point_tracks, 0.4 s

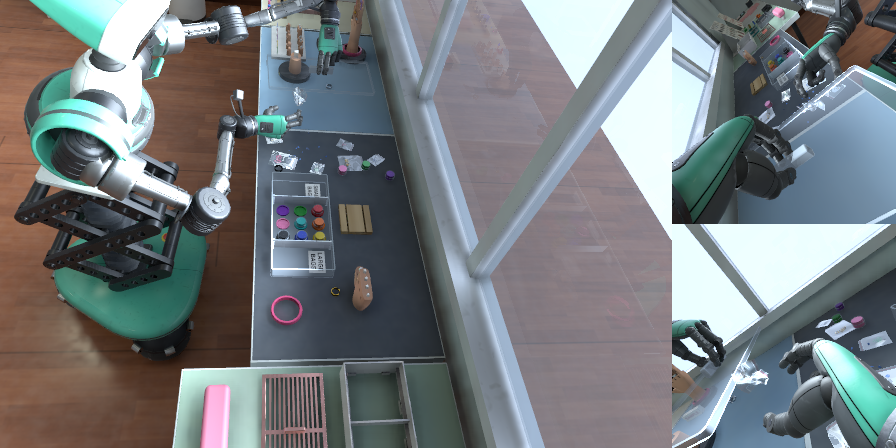R -155 -356 1506, 31 -52 79, 94 30 -17, 62, tips 15 8 124, 24 85 125, 6 86 125, -10 40 66, -21 39 60. L -48 -509 1565, -14 62 77, -8 -78 62, 7, tips 15 -36 124, 24 -58 126, 6 -57 125, -10 -43 56, -22 -42 51. Base. Camera 1827, 14 -61 -78
0: (269.9, 124.0, 1.410)
1: (273.9, 107.0, 1.513)
2: (297.8, 113.9, 1.499)
3: (0.015, 0.008, 0.124)
4: (0.024, 0.085, 0.125)
5: (0.006, 0.086, 0.125)
6: (-0.010, 0.040, 0.066)
7: (-0.021, 0.039, 0.060)
10: (324.9, 34.2, 1.472)
11: (320.1, 65.6, 1.573)
12: (320.6, 70.4, 1.557)
13: (0.015, -0.036, 0.124)
14: (0.024, -0.058, 0.126)
15: (0.006, -0.057, 0.125)
16: (-0.010, -0.043, 0.056)
17: (-0.022, -0.042, 0.051)
base: (0.000, 0.000, 0.000)

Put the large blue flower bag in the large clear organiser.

0: (273.3, 121.8, 1.412)
1: (277.0, 105.0, 1.514)
2: (301.0, 111.8, 1.500)
3: (0.015, 0.009, 0.124)
6: (-0.010, 0.040, 0.067)
7: (-0.021, 0.039, 0.059)
10: (324.9, 34.0, 1.472)
11: (320.1, 66.1, 1.571)
12: (320.5, 69.7, 1.558)
13: (0.016, -0.052, 0.118)
14: (0.022, -0.049, 0.122)
15: (0.005, -0.049, 0.121)
16: (-0.010, -0.042, 0.056)
17: (-0.021, -0.041, 0.051)
